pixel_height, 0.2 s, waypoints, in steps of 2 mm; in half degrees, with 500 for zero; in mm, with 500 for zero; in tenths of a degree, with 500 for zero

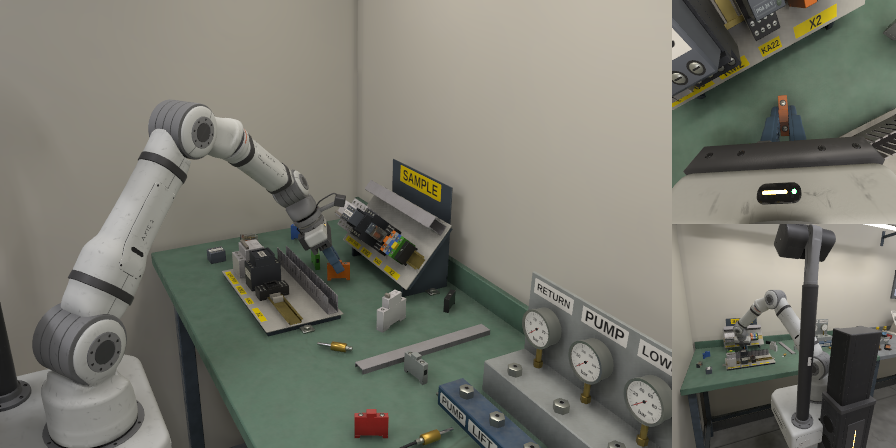R 0 675 1436, 48 87 2, 3 0 -100, 11. Base. Camera 1595, 0 37 93, 100 1 0

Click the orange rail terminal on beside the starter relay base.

R333253476500500500489 B500500500
